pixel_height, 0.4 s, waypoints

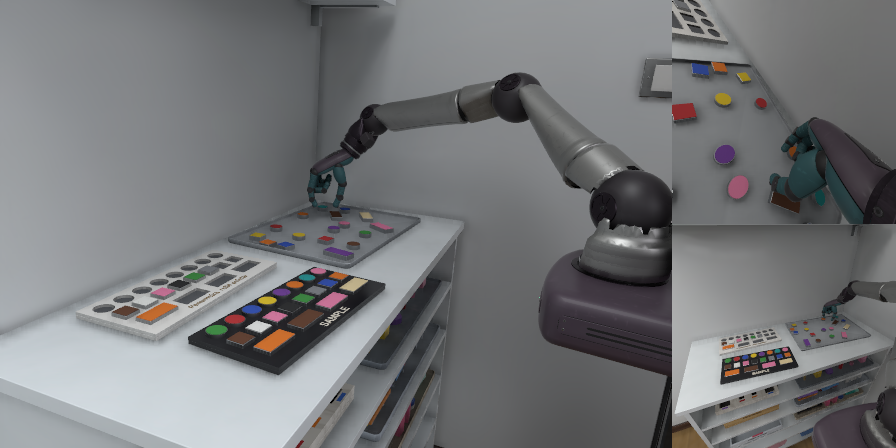R -12 304 1296, 0 100 0, -100 0 -6, 23, tips 15 21 124, 15 73 125, 7 44 74, -10 40 66, -22 39 60. Base. Camera 362, 1 27 96, 100 -5 0

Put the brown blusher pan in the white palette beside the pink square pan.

R335205037500491500499t500500500i500500500m500500500r500500500l500500500 B500500500
